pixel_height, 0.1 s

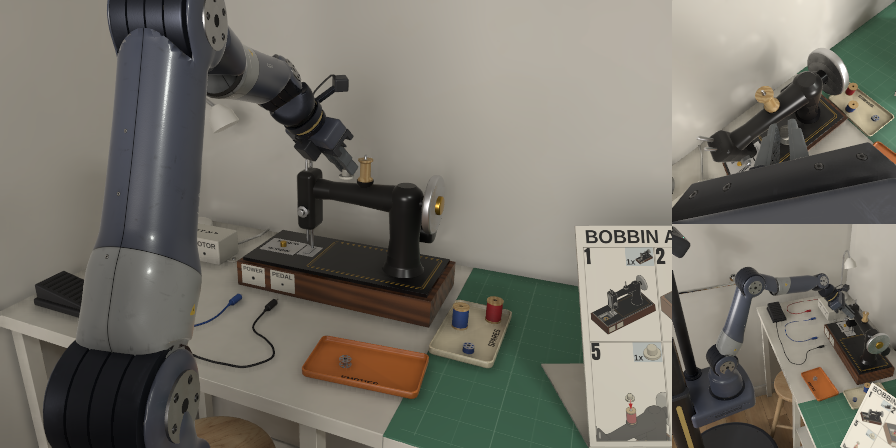R 19 278 1014, 52 72 46, 67 0 -75, 14. Base. Camera 561, 0 36 93, 100 0 0

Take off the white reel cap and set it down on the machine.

R345188238500500500486
